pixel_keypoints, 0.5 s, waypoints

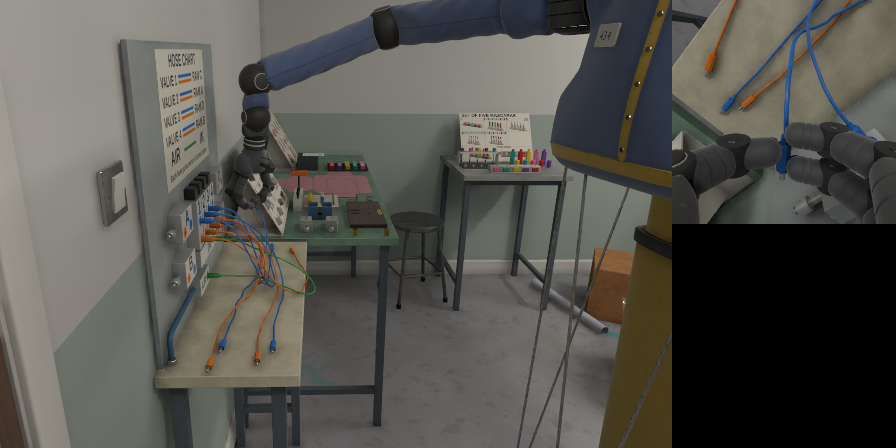R -251 -55 1510, -13 89 43, -71 22 -67, 3, tips 0 -14 159, 15 10 161, -15 13 161. Base. Camera 606, 1 -95 -32

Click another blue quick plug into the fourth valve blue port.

R414399452410461446408463448t500518488i500485490m500483490 B500500500
